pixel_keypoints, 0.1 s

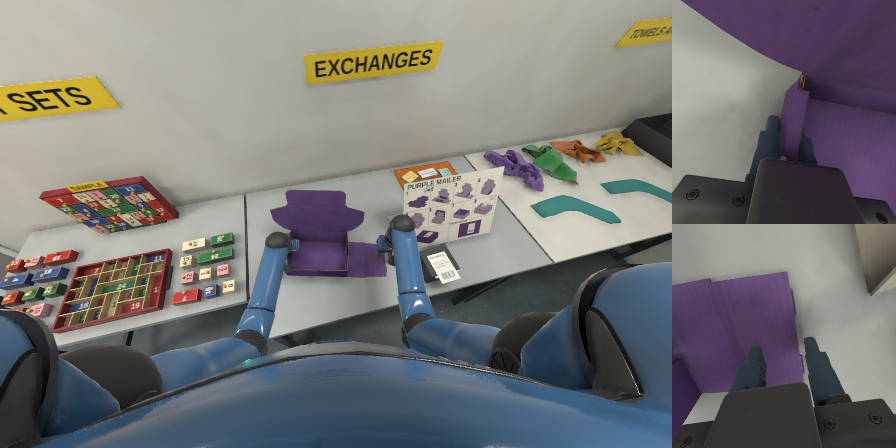R 194 127 909, -9 54 83, 100 6 7, 42. L -190 100 954, 0 17 99, 100 2 -1, 13. Base. Camera 873, 0 -55 -83

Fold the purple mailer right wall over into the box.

R554523504539544504554545503 L449534519458536517453536517 B500500500
